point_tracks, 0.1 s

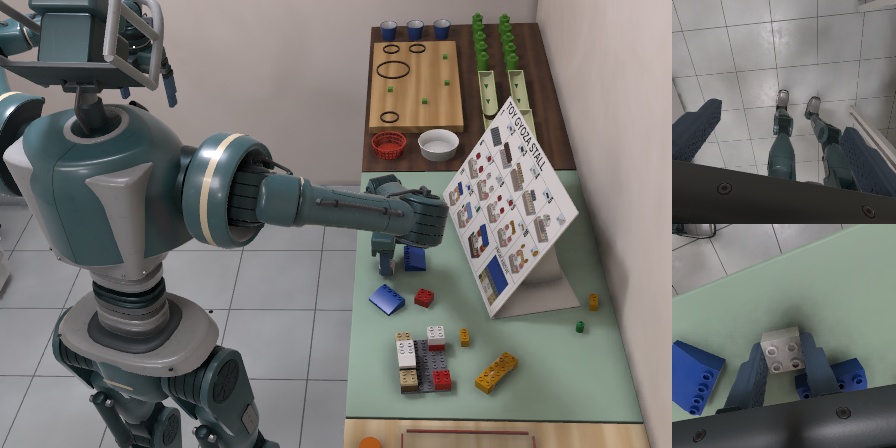R 113 90 1781, 6 76 65, 18 -65 74, 30. L -407 -277 1742, 6 76 65, 92 20 -32, 110. Base. Camera 1257, -6 -75 -65
0: (384.5, 222.6, 1.703)
1: (384.2, 271.5, 1.762)
2: (387.2, 256.0, 1.800)
10: (135.2, 45.9, 1.664)
11: (173.3, 100.2, 1.721)
12: (122.6, 91.1, 1.763)
base: (0.000, 0.000, 0.000)

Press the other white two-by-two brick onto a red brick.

0: (386.1, 215.6, 1.674)
1: (386.5, 260.7, 1.745)
2: (388.2, 254.5, 1.760)
10: (135.2, 45.8, 1.664)
11: (173.3, 100.1, 1.721)
12: (122.5, 91.0, 1.763)
